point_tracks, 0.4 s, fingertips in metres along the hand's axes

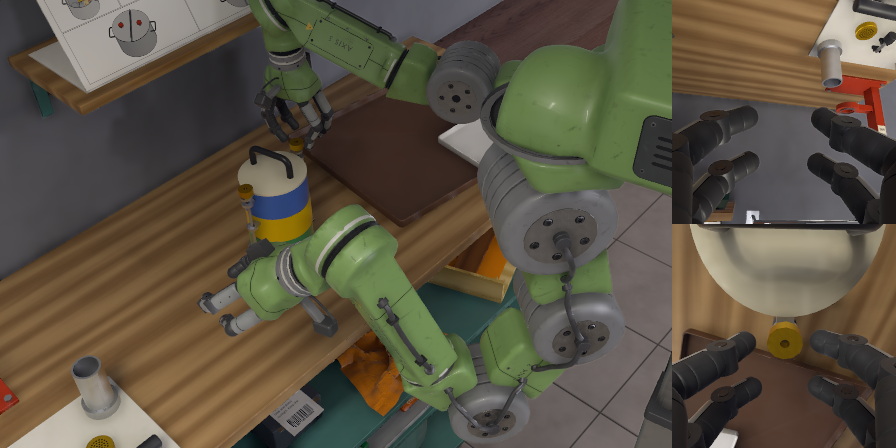R -62 -160 1379, 11 70 71, -86 -30 42, 36, tips 18 -26 147, 18 25 146, -18 25 146, -18 -25 146. L -131 90 991, -58 25 77, -54 59 -60, 35, tips 18 26 147, 18 -26 146, -18 -26 146, -18 26 146. Base. Camera 997, -6 -74 -67
0: (289.7, 75.1, 1.293)
1: (313.2, 135.8, 1.367)
2: (286.6, 127.9, 1.390)
3 thumb: (0.018, -0.026, 0.147)
4 index: (0.018, 0.025, 0.146)
5 middle: (-0.018, 0.025, 0.146)
6 ring: (-0.018, -0.025, 0.146)
10: (281.7, 275.7, 0.898)
11: (217.2, 308.8, 0.974)
12: (244.6, 280.6, 1.007)
13 thumb: (0.018, 0.026, 0.147)
14 index: (0.018, -0.026, 0.146)
15 middle: (-0.018, -0.026, 0.146)
16 ring: (-0.018, 0.026, 0.146)
base: (0.000, 0.000, 0.000)

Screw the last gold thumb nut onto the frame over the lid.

0: (286.1, 75.1, 1.294)
1: (306.2, 128.0, 1.386)
2: (276.6, 135.6, 1.375)
6 ring: (-0.018, -0.024, 0.146)
10: (281.7, 275.6, 0.898)
11: (217.0, 308.9, 0.974)
12: (244.7, 280.4, 1.008)
14 index: (0.018, -0.026, 0.147)
15 middle: (-0.018, -0.026, 0.147)
16 ring: (-0.018, 0.026, 0.147)
